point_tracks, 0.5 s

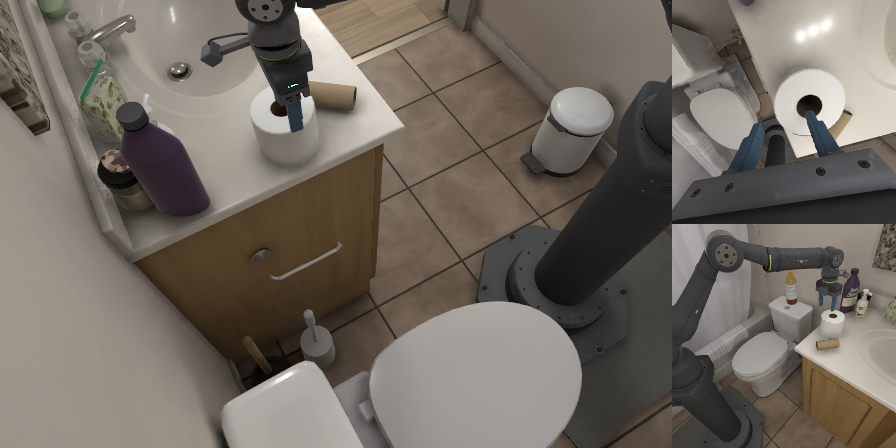R -77 -185 822, 4 47 88, -40 -80 45, 60. Camera 1612, -4 -47 -88
0: (276.6, 50.0, 0.716)
1: (296.3, 125.4, 0.804)
2: (278.5, 90.4, 0.840)

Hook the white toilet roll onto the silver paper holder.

0: (275.4, 53.2, 0.720)
1: (295.6, 127.7, 0.808)
2: (277.7, 92.9, 0.844)
